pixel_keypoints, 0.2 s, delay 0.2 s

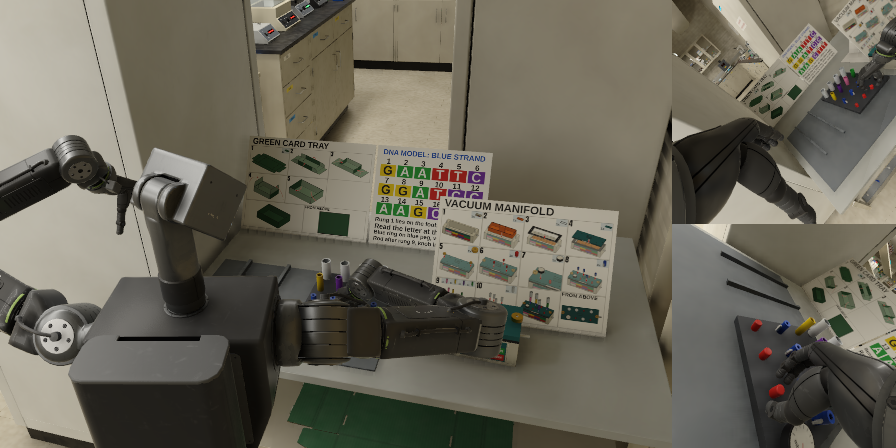R 27 232 1471, 4 87 50, -40 -44 80, 30, tips 13 18 104, 20 60 105, 5 61 105, -8 34 55, -18 33 50. L -420 -11 1261, 4 86 50, -46 46 -76, 81, tips 13 10 103, 18 -89 104, 3 -90 105, -11 -90 102, -24 -88 86. Base. Camera 1780, -4 -86 -50

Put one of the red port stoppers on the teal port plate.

R509580501513646504507633498t500506500i500494500m501493500r500500500l500500500 L289414500 B500500500
